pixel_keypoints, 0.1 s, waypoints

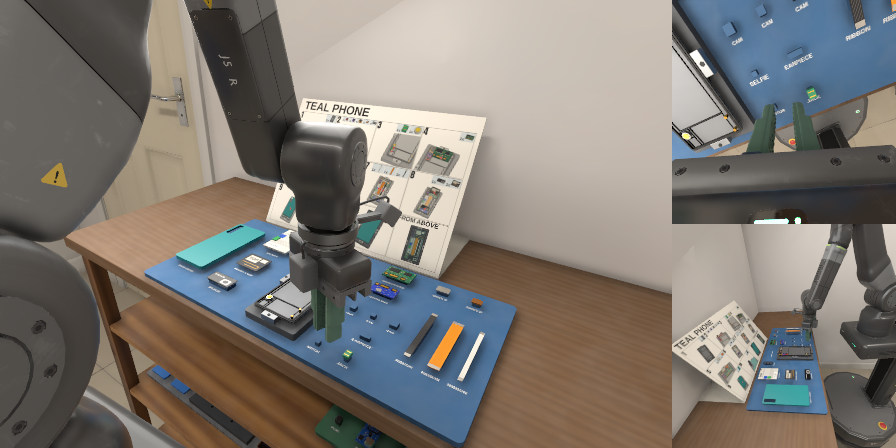R -11 133 502, -2 90 43, 58 36 -73, 18. Camera 384, 1 -90 -43

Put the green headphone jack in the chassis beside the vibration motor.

R502547477491657477512678484
